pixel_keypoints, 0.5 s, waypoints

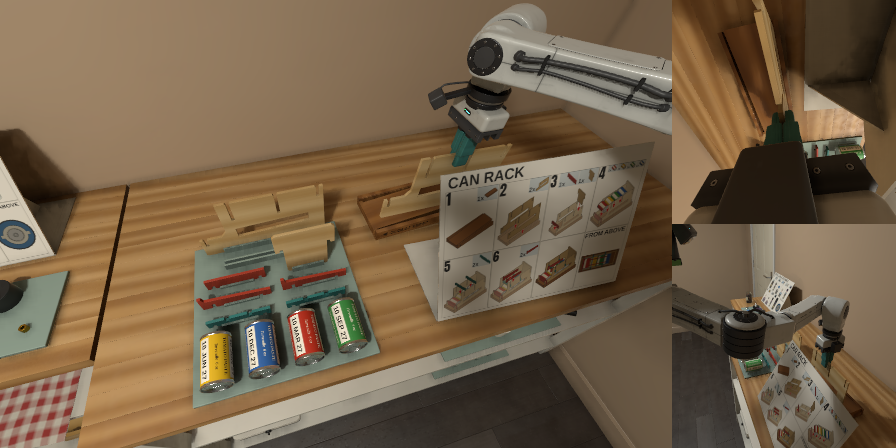R 252 -136 622, -4 63 78, 32 74 -59, 5. Base. Camera 606, 0 -62 -79

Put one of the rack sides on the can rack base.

R638330514614403511619412517 B500500500
